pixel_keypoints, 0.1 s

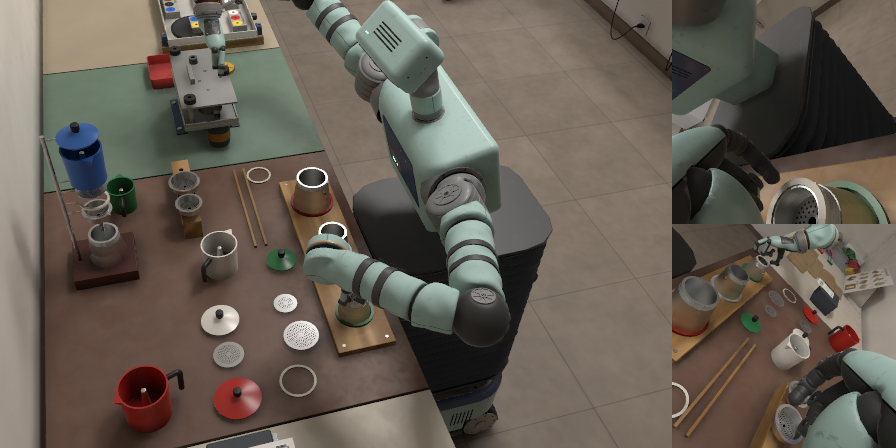R -270 -360 1651, -4 71 71, 20 70 -69, 36, tips 13 6 95, 13 73 95, 5 37 62. L 41 137 1423, -4 71 70, -56 57 -61, 31, tips 12 -9 92, 13 -68 92, 5 -38 52. Base. Camera 1177, 4 -71 -70

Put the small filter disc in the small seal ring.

R379197500383256501385278499t500499500i500500500m500500500 L523536496512611495527584498t501503503i500495503m500501505 B500500500
